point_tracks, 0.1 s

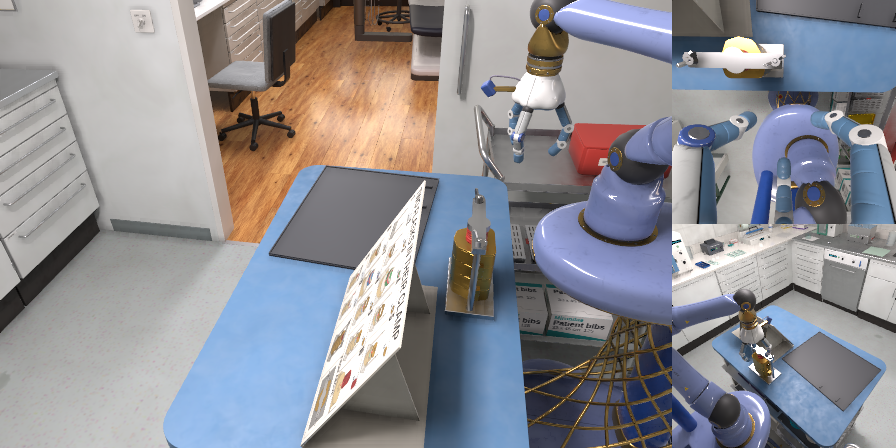R 374 -148 1027, 4 82 56, 66 -45 60, 70, tips 0 -43 147, 37 21 147, -37 21 147. Base. Camera 779, -4 -82 -57
0: (539.1, 86.0, 0.959)
1: (517.8, 154.8, 1.000)
2: (538.5, 138.0, 1.054)
3: (0.000, -0.043, 0.147)
4: (0.037, 0.021, 0.147)
5: (-0.037, 0.021, 0.147)
base: (0.000, 0.000, 0.000)

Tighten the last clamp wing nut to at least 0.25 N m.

done
